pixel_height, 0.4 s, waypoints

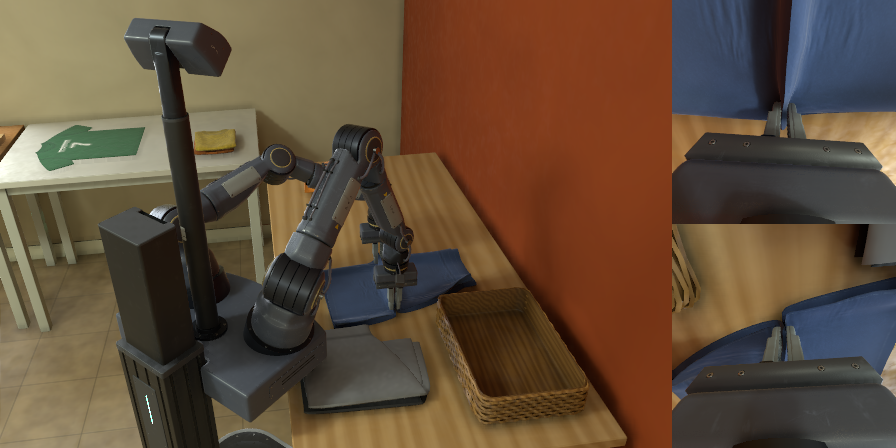R 134 1085 1411, 0 100 1, -99 0 -13, 8. L 105 1084 1637, 1 100 0, -99 1 -13, 8. Base. Camera 1111, -1 50 86, 100 3 0

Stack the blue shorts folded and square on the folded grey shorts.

R395259174499499499497 L377216175500500501498 B500500500
